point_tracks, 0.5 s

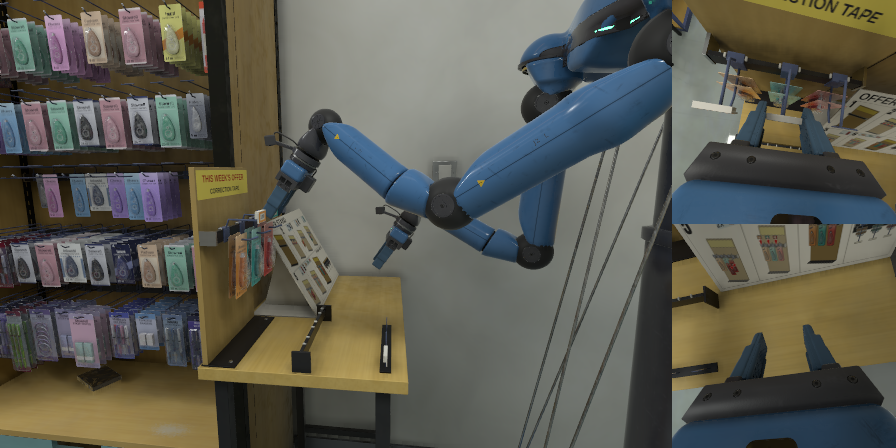R 131 115 1139, -55 81 21, 15 -15 98, 52. L -146 -33 851, -55 81 20, 15 -15 98, 47. Base. Camera 410, -2 -99 -14
0: (400.2, 229.0, 1.114)
1: (376.9, 263.2, 1.104)
2: (377.8, 257.4, 1.174)
10: (299.6, 165.2, 0.826)
11: (276.4, 207.4, 0.884)
12: (267.3, 210.5, 0.818)
base: (0.000, 0.000, 0.000)

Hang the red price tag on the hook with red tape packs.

10: (305.1, 163.2, 0.824)
11: (282.3, 205.3, 0.888)
12: (271.9, 208.9, 0.810)
